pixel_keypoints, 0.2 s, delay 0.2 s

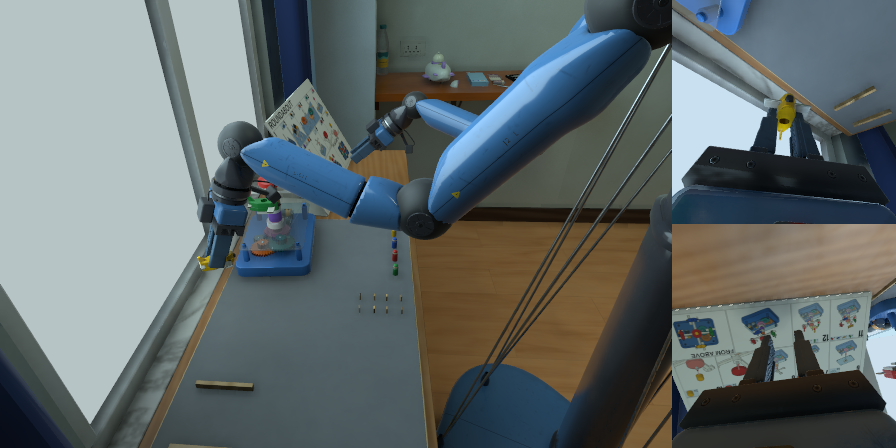R 60 -207 1272, -73 56 40, -3 56 -83, 30. L -226 61 792, -30 87 39, 43 49 -76, 22. Base. Camera 1502, -4 -83 -55

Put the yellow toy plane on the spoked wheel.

L393441508380525531380516512 B500500500
